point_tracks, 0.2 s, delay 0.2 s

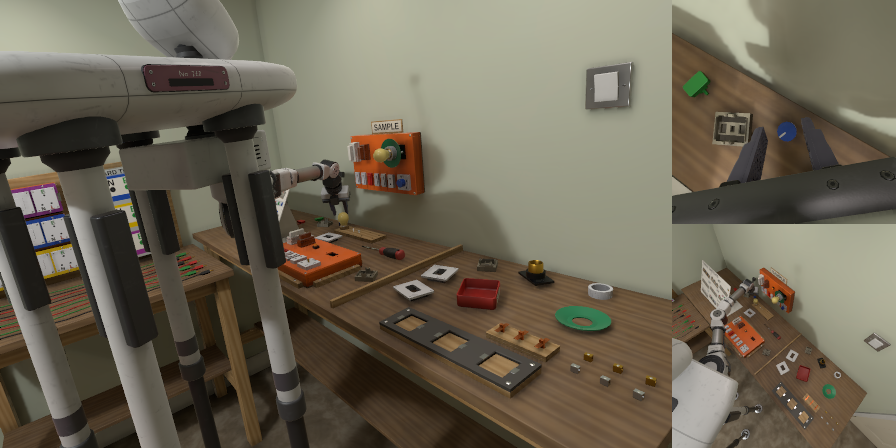R 19 -52 1716, 21 71 67, 97 -6 -24, 41. Base. Camera 465, -13 -96 -26
0: (333.5, 188.8, 1.635)
1: (332.5, 211.2, 1.723)
2: (346.6, 210.2, 1.708)
base: (0.000, 0.000, 0.000)

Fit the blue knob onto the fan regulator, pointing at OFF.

0: (334.4, 195.6, 1.642)
1: (333.4, 217.6, 1.729)
2: (347.4, 216.7, 1.715)
